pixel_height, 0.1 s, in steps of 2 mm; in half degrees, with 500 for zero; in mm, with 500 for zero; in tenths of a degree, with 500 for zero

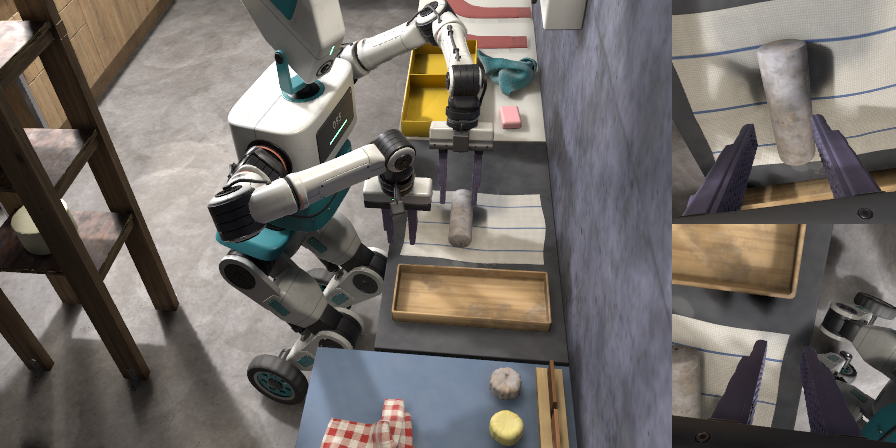R 42 976 975, 3 99 14, -98 0 19, 34. L 172 960 1065, -6 96 -28, 98 0 -19, 55. Base. Camera 1915, -7 69 72, 100 10 0

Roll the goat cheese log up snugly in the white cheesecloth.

R402237462500500500500 L442189474506500499499 B500500500
